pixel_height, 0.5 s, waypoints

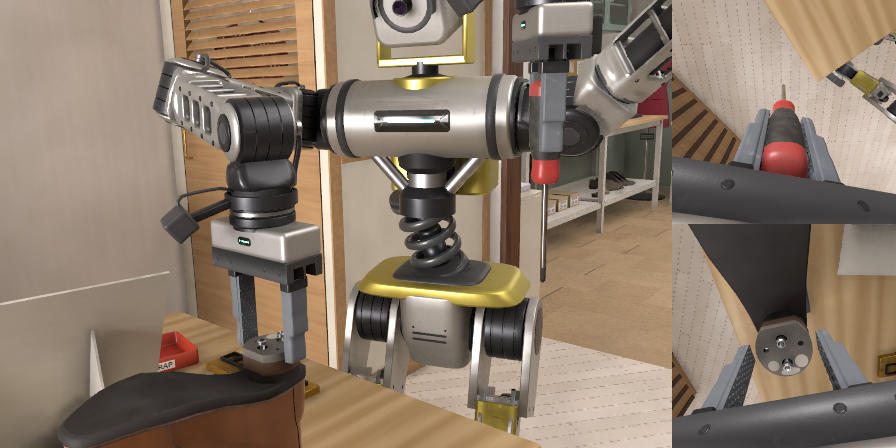R -76 253 625, 0 100 0, -73 0 69, 61. L 203 65 654, 0 100 0, 5 0 100, 29. Base. Camera 470, -1 21 98, 100 4 0

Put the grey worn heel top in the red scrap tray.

R270339218500500499482 L545137405500500500471 B500500500
